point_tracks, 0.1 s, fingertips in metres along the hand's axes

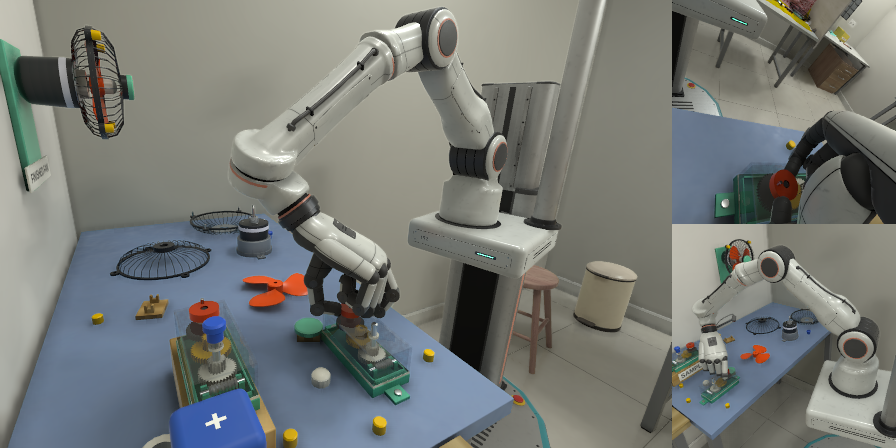R 24 160 576, -2 96 28, 100 4 -6, 14, tips 24 42 150, 25 91 152, 10 64 89, -14 61 80, -31 59 72. Base. Camera 1176, 4 -96 -29
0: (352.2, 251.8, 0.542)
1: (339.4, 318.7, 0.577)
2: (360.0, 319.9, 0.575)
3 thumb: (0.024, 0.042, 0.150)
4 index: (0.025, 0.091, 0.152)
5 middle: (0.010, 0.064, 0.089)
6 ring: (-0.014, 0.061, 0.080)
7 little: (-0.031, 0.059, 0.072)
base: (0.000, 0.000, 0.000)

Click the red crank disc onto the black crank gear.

0: (352.6, 251.6, 0.543)
1: (344.5, 318.6, 0.577)
2: (356.7, 319.2, 0.576)
3 thumb: (0.025, 0.057, 0.147)
4 index: (0.027, 0.075, 0.148)
6 ring: (-0.015, 0.061, 0.080)
7 little: (-0.030, 0.059, 0.073)
